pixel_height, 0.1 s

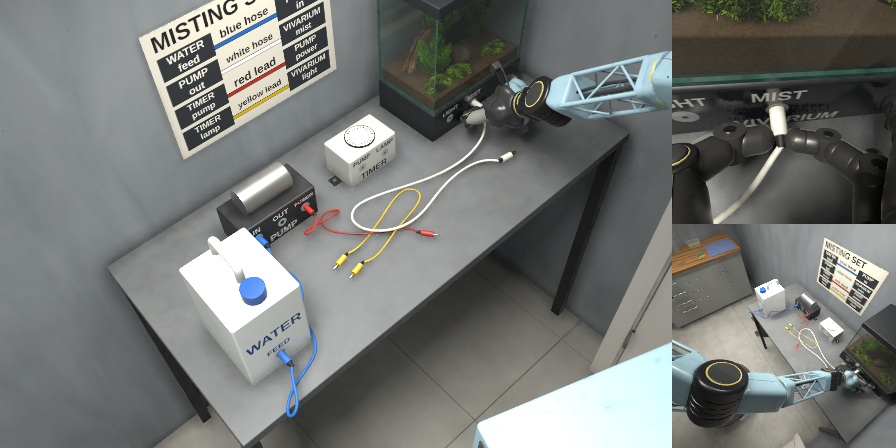R 262 1067 1198, -33 64 70, 87 -8 49, 8, tips 0 -20 159, 30 97 176, 0 10 159, -30 95 176. Camera 1106, -6 78 63, 100 8 0

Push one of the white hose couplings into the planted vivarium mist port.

R481108040500500500492t500517490i500500500m500476486r500500500
